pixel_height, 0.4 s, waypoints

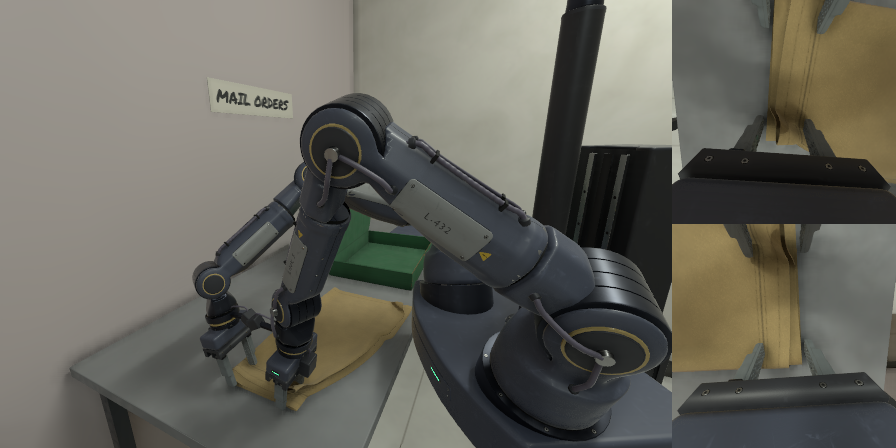R -223 496 584, 20 98 -3, -44 6 -90, 57. L -105 496 524, -13 98 16, 44 -9 89, 57. Base. Camera 520, -1 27 96, 100 2 0

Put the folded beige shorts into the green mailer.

R241370021 L290389022 B500500500
